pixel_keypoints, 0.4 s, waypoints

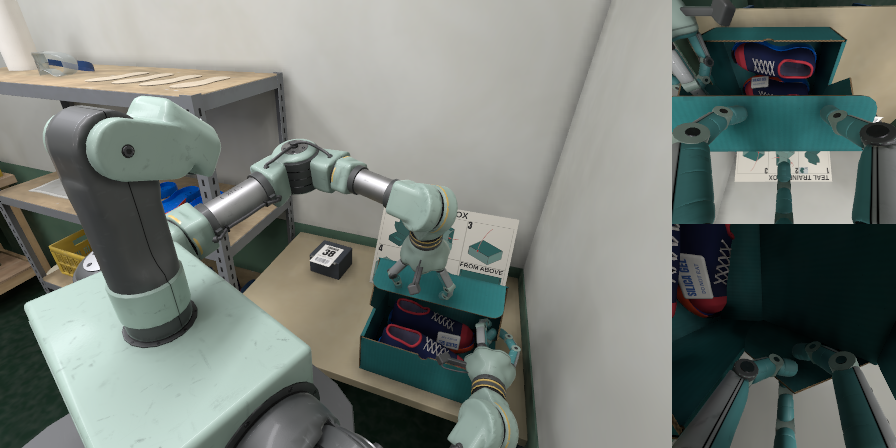R 349 245 791, 39 -42 82, 44 -70 -56, 15, tips 0 8 135, 17 10 147, -15 11 147. L 191 118 769, 16 61 78, -98 22 3, 92, tips 0 54 147, 47 -28 146, -46 -27 147. Base. Camera 800, -1 -86 -51

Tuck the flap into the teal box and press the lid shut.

R651720500646666502659652498t500497500i502502500m498501500 L587534501559588501611571501t500500500i500500500m499500500 B500500500
